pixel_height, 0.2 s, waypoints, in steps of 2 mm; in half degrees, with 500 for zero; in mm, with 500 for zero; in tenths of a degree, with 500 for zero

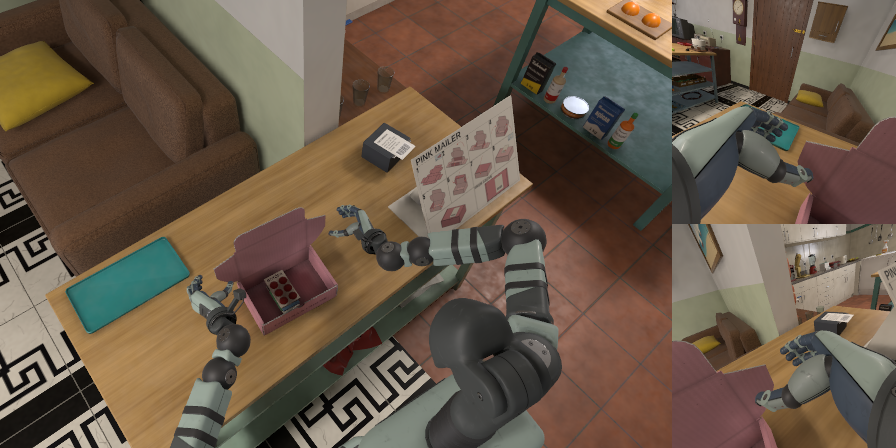R 53 1102 737, -84 46 27, 31 0 95, 61, tips 12 2 104, 18 76 105, 3 76 105, -10 76 102. L -241 1104 554, 12 48 87, 99 0 -14, 62, tips 12 -2 105, 18 -76 106, 4 -76 105, -10 -76 102. Base. Camera 2120, 4 83 55, 100 -5 0

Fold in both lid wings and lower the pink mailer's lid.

R332220505500500500491t500506500i500494500m500495500r500494500 L215278505500500500494t500496500i500505500m500505500r500505500
